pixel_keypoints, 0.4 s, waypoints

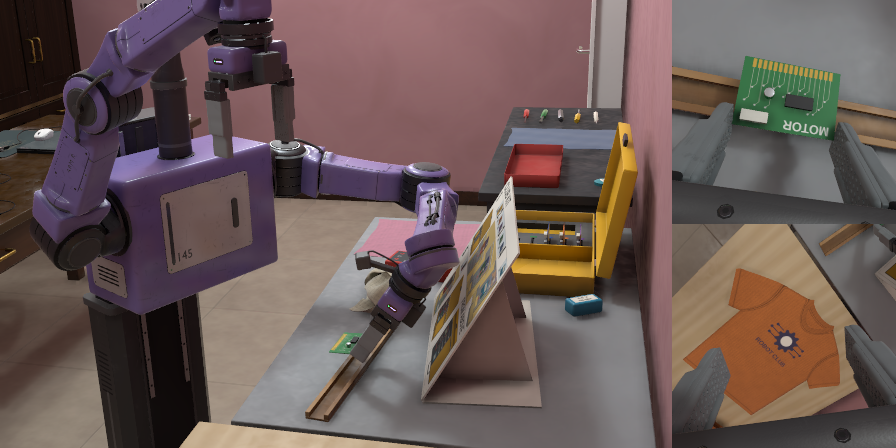R -106 -110 1168, 5 95 32, 69 -26 67, 94. L 56 202 1554, -48 75 46, 34 -32 88, 79. Base. Camera 756, -4 -95 -32

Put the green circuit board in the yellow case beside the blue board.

R411233501384385500450359501 L583521586572590576559619583 B500500500
